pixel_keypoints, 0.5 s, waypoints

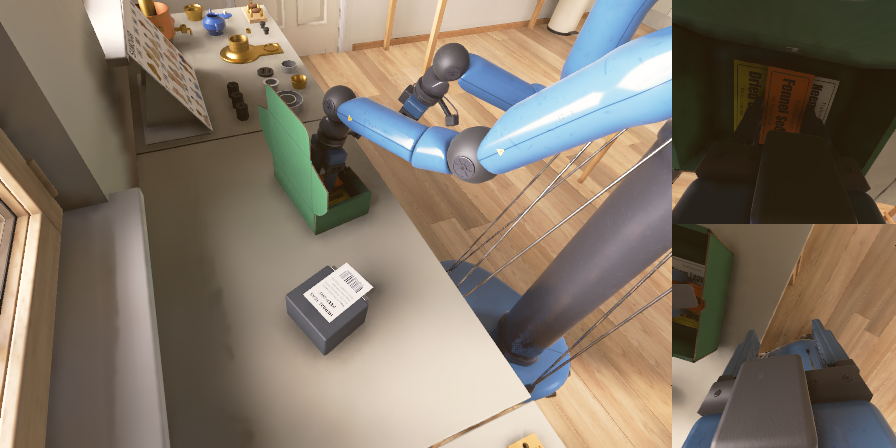R 164 -247 979, -36 43 83, 54 -63 56, 76. L -42 -105 964, -23 70 68, -50 -68 54, 55. Base. Camera 710, 5 -64 -76

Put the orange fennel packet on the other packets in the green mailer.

R587309499 L493380502474422507492457496 B500499500
